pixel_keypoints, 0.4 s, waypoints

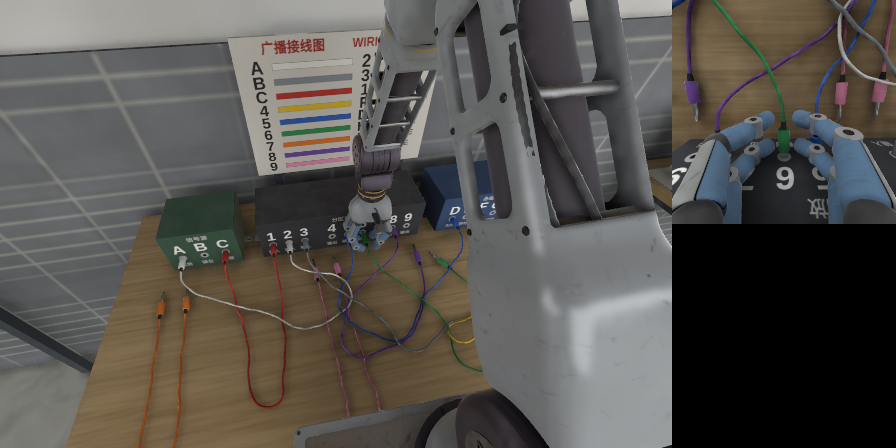R 76 40 761, 0 70 72, -98 15 -14, 19, tips 19 -18 146, 18 17 146, -18 19 147, -18 -19 147. Base. Head -10 47. Camera 637, 0 -68 -73

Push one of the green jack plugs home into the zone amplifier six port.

R534481492539527502521530501t500500500i500501500m500498500r500501500 B500500500
